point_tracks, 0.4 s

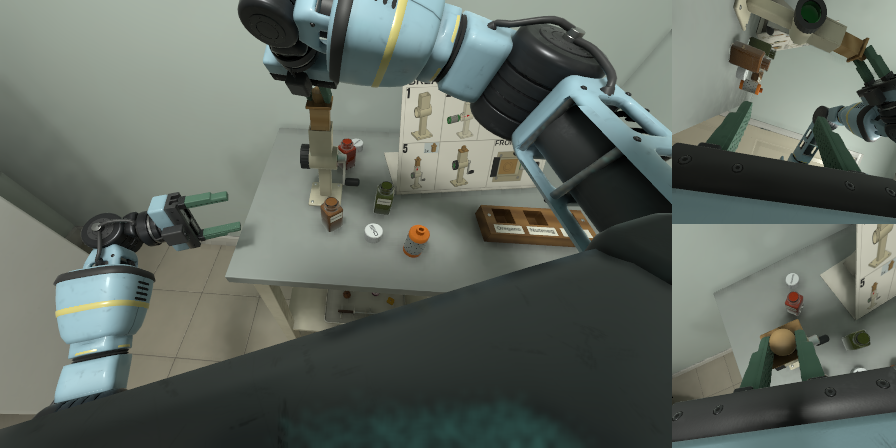R -34 -253 494, 17 2 99, 96 24 -17, 26. L -219 -23 518, 96 -22 17, -3 -70 -71, 72. Base. Camera 533, 0 -60 -80
0: (298.2, 50.9, 0.376)
1: (306.2, 91.3, 0.498)
2: (328.7, 94.9, 0.490)
10: (164.0, 224.7, 0.497)
11: (219.4, 194.2, 0.485)
12: (234.5, 227.5, 0.551)
base: (0.000, 0.000, 0.000)

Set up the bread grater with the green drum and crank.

0: (298.5, 55.2, 0.381)
1: (309.0, 94.6, 0.502)
2: (326.2, 97.4, 0.496)
10: (164.3, 224.9, 0.497)
11: (219.6, 194.3, 0.485)
12: (234.7, 227.7, 0.551)
